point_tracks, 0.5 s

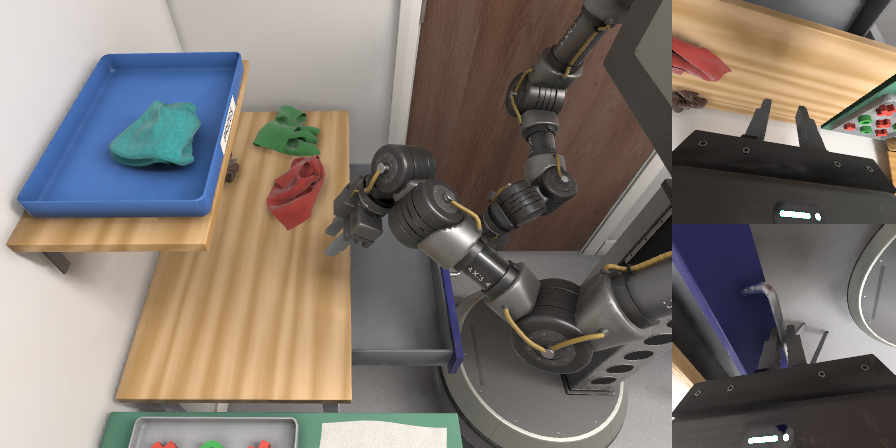R 279 67 1047, -47 52 71, 88 30 37, 10. L -6 29 798, -51 53 68, -1 78 -62, 35. Base. Camera 1557, -2 -61 -79
0: (489.1, 224.9, 0.962)
1: (447.7, 249.6, 1.042)
2: (457.6, 253.0, 1.052)
10: (369.1, 201.4, 0.716)
11: (331.7, 251.6, 0.781)
12: (332.1, 226.8, 0.815)
base: (0.000, 0.000, 0.000)

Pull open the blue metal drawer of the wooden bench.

0: (496.7, 225.0, 0.958)
1: (458.0, 251.2, 1.041)
2: (464.9, 253.4, 1.048)
10: (369.0, 201.6, 0.716)
11: (331.6, 251.7, 0.781)
12: (332.0, 227.0, 0.815)
